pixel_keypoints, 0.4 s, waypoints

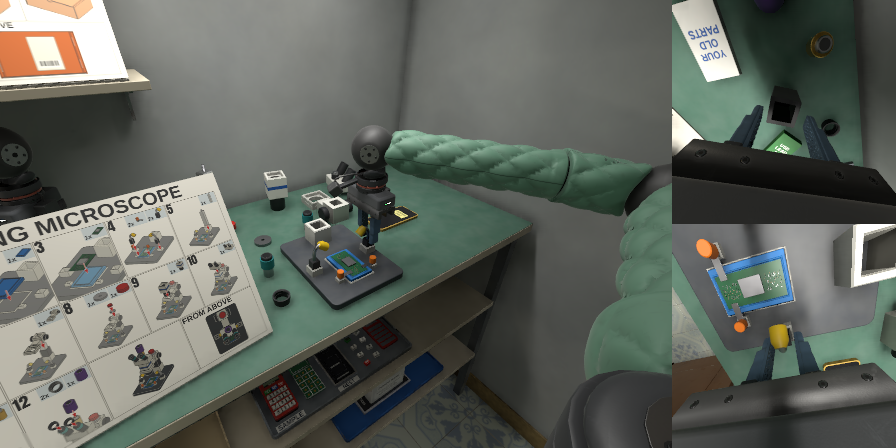R 76 25 759, 1 86 52, -56 -42 71, 28. L -578 56 660, 0 85 52, -3 -52 85, 57. Base. Camera 1297, 0 -85 -52

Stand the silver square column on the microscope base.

R529405459536488455519472471 L189461500231523500204557500 B500500500
